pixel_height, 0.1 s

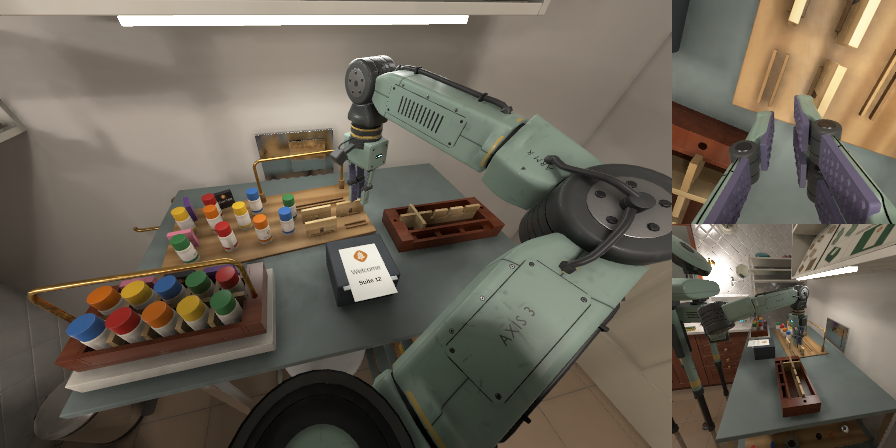R 62 330 458, 0 100 0, -61 0 80, 15. Base. Head -8 43. Camera 420, 0 68 73, 100 0 0

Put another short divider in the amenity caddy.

R352193090500519501500 B500500500
